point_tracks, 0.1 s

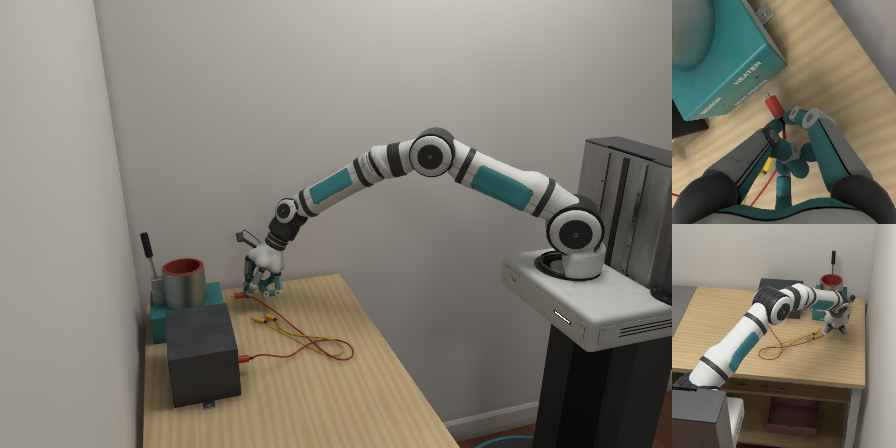R -236 185 1514, -48 86 19, 83 38 40, 39, tips 0 28 100, 10 -2 147, 16 22 108, -16 21 108, -10 -2 146. Base. Camera 773, -1 -93 -37
0: (268.3, 253.9, 1.491)
1: (238.3, 287.7, 1.502)
2: (257.6, 294.8, 1.526)
3: (0.000, 0.028, 0.100)
4: (0.010, -0.002, 0.147)
5: (0.016, 0.022, 0.108)
6: (-0.016, 0.021, 0.108)
7: (-0.010, -0.002, 0.146)
base: (0.000, 0.000, 0.000)

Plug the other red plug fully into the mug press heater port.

0: (261.9, 254.6, 1.486)
1: (232.5, 289.0, 1.498)
2: (252.1, 295.7, 1.522)
4: (0.002, 0.000, 0.142)
5: (0.016, 0.022, 0.109)
6: (-0.016, 0.022, 0.109)
7: (-0.002, -0.001, 0.142)
